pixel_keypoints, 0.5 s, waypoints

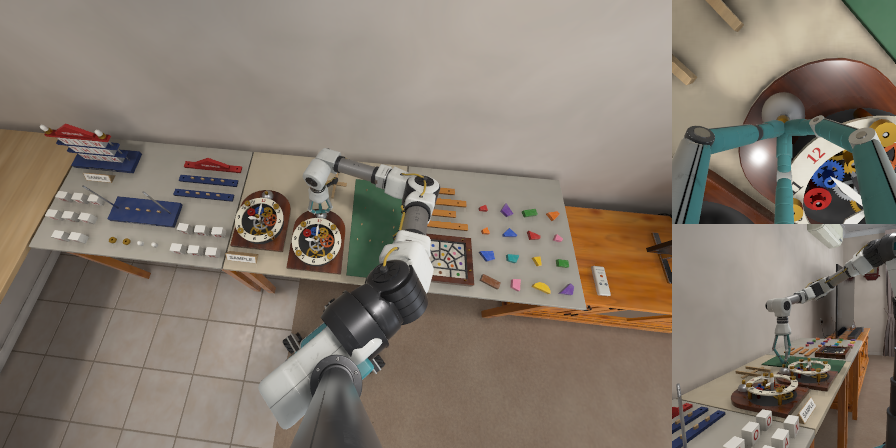R -68 -60 1269, 0 39 92, 11 92 -39, 0, tips 0 -5 200, 5 3 200, -5 3 200. Base. Head -39 67. Camera 1229, 0 -39 -92

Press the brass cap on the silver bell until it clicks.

R482461511484477510484483510t500508497i490494496m510494496 B500500500
